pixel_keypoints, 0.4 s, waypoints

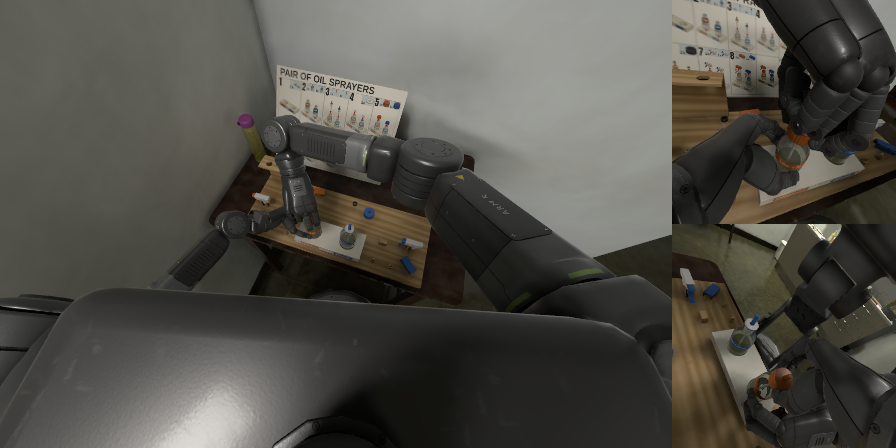R -69 -22 614, 1 44 90, 27 86 -43, 28, tips 15 27 124, 24 70 125, 6 70 125, -10 40 60, -21 40 55. L -74 9 681, 71 51 50, -32 85 -41, 40, tips 15 -18 125, 24 -72 126, 8 -72 126, -10 -43 56, -22 -42 51. Base. Head 4 64. Camera 1427, 0 -44 -90

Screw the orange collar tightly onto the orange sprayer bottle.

R468449501478481494471493508t501509498i499495499m500495499r500501496l500501497 L442471501472513505477494497t504458485i497523493m498523492r500500500l500500500 B500500500
